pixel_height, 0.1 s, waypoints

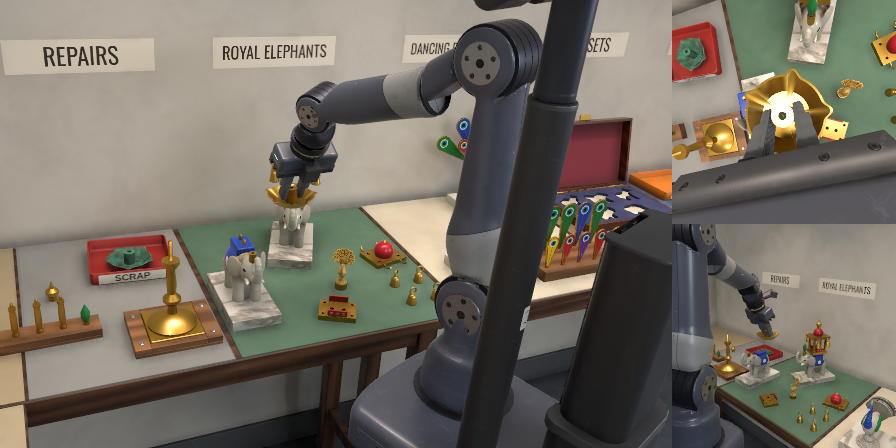R -40 553 1235, -20 89 41, 89 0 45, 23. Base. Camera 807, 4 45 89, 100 -8 0

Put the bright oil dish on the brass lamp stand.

R248196258499480501490 B500500500
